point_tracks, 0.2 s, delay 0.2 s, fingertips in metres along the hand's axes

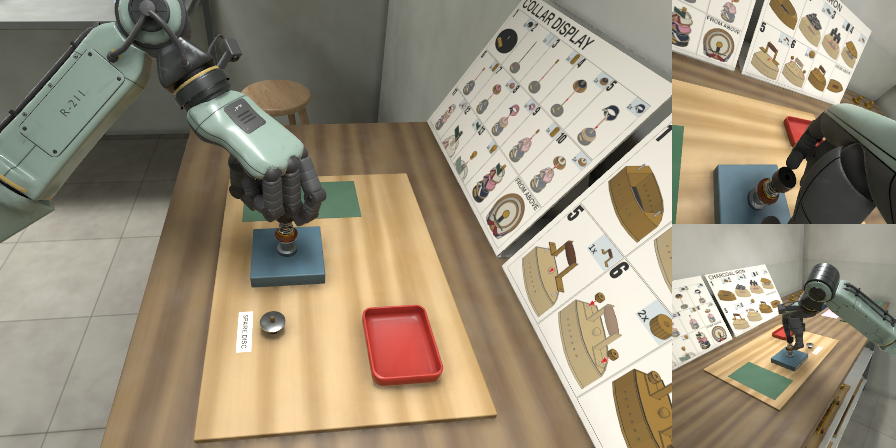R -79 -16 609, 2 78 62, 85 31 -42, 37, tips 20 17 140, 20 93 138, 8 52 90, -13 48 80. Camera 480, 3 -76 -65
0: (265.4, 128.8, 0.535)
1: (258.9, 204.8, 0.621)
2: (293.0, 217.7, 0.598)
3 thumb: (0.020, 0.017, 0.140)
4 index: (0.020, 0.093, 0.138)
5 middle: (0.008, 0.052, 0.090)
6 ring: (-0.013, 0.048, 0.080)

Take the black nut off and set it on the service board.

0: (271.9, 135.7, 0.533)
1: (268.5, 212.4, 0.617)
2: (294.8, 222.4, 0.599)
3 thumb: (0.022, 0.026, 0.129)
4 index: (0.022, 0.085, 0.130)
